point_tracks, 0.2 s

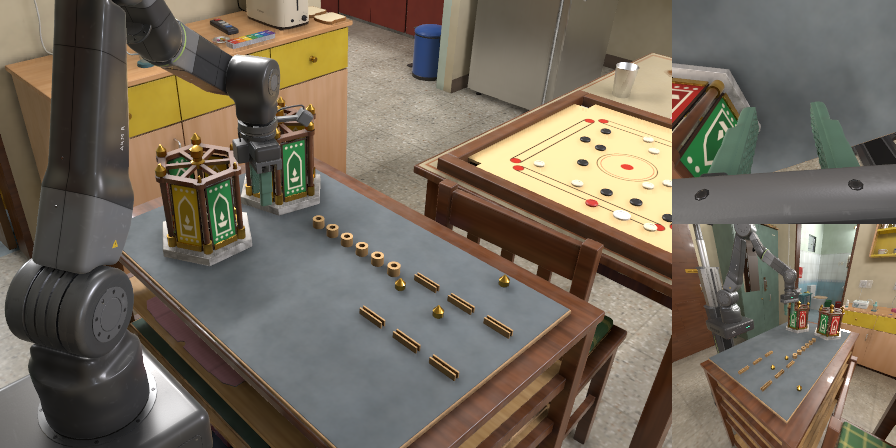R -140 -59 1251, -1 83 55, 40 51 -76, 40. Base. Camera 830, 0 -83 -55
0: (257.4, 133.9, 1.185)
1: (255.7, 184.3, 1.274)
2: (265.8, 199.4, 1.228)
base: (0.000, 0.000, 0.000)

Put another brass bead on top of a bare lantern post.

0: (285.2, 147.3, 1.185)
1: (282.1, 196.8, 1.274)
2: (293.2, 212.2, 1.228)
